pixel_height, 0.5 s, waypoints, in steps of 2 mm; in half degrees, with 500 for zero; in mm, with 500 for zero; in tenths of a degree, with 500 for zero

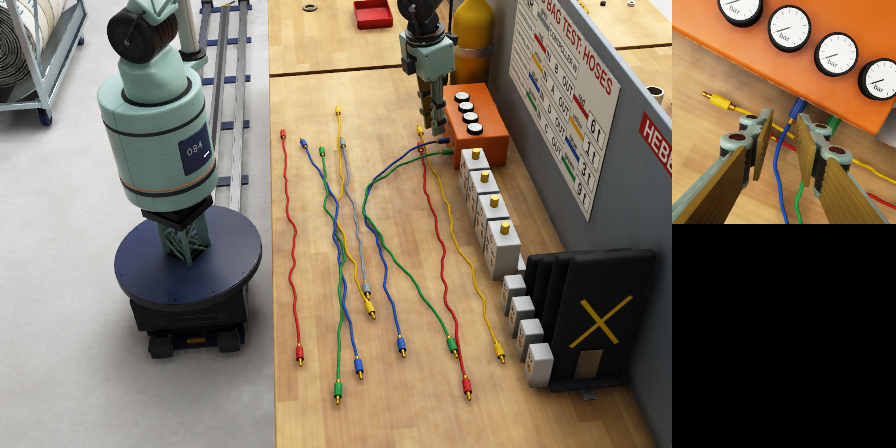R 201 1004 1558, 13 99 5, 41 -1 -91, 27. Base. Camera 1895, -3 65 76, 100 4 0

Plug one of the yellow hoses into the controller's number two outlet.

R426112448501430501500 B500500500
